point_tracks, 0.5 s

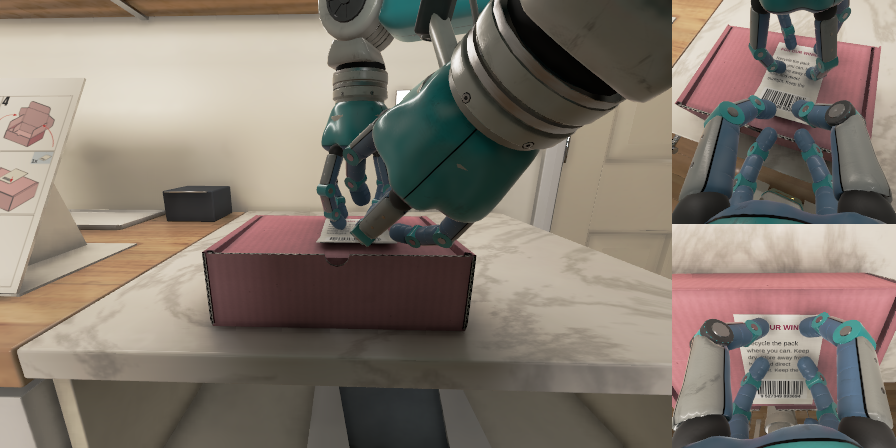R 27 -11 347, 0 96 27, 68 20 -71, 40, tips 0 -26 123, 27 0 123, 0 28 123, -29 0 123. L 38 -11 239, -29 35 89, 62 -64 45, 23, tips 0 19 123, 18 0 123, 0 -18 123, -23 0 125. Base. Head 4 14. Camera 161, 0 -97 -24
0: (358.6, 108.4, 0.315)
1: (339.7, 209.6, 0.369)
2: (376.0, 218.2, 0.326)
3: (0.000, -0.026, 0.123)
4: (0.027, 0.000, 0.123)
5: (0.000, 0.028, 0.123)
6: (-0.029, 0.000, 0.123)
10: (490.4, 107.0, 0.132)
11: (393.4, 193.9, 0.249)
12: (365.1, 226.1, 0.229)
13: (0.000, 0.019, 0.123)
14: (0.018, 0.000, 0.123)
15: (0.000, -0.018, 0.123)
16: (-0.023, 0.000, 0.125)
base: (0.000, 0.000, 0.000)
head: (0.069, 0.243)

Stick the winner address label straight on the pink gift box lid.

0: (359.6, 92.6, 0.293)
1: (339.4, 203.1, 0.346)
2: (378.2, 210.9, 0.303)
3: (0.000, -0.027, 0.123)
5: (0.000, 0.026, 0.123)
6: (-0.027, 0.000, 0.123)
10: (342.1, -30.9, 0.141)
11: (318.3, 150.3, 0.244)
12: (284.2, 171.3, 0.216)
14: (0.019, 0.000, 0.123)
15: (0.000, -0.019, 0.123)
16: (-0.020, 0.000, 0.124)
